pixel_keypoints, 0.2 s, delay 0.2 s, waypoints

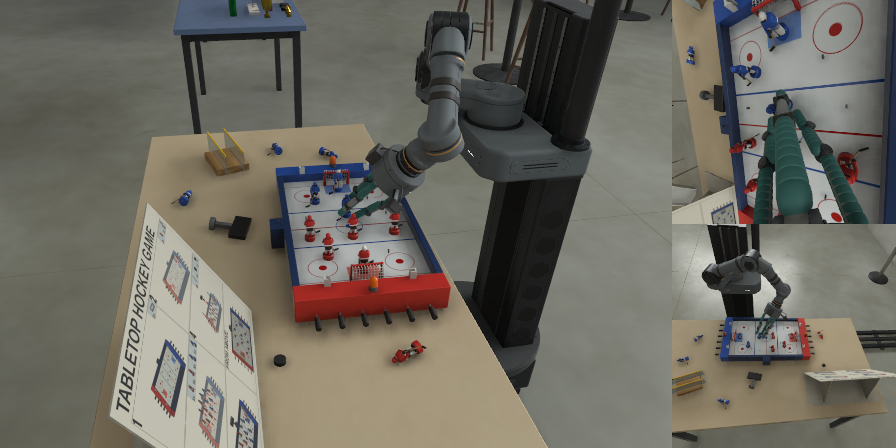R 37 -37 1279, -56 43 71, 68 -24 69, 42. Base. Camera 739, 1 -83 -55

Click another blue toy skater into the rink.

R549434495507476494527466497 B500500500
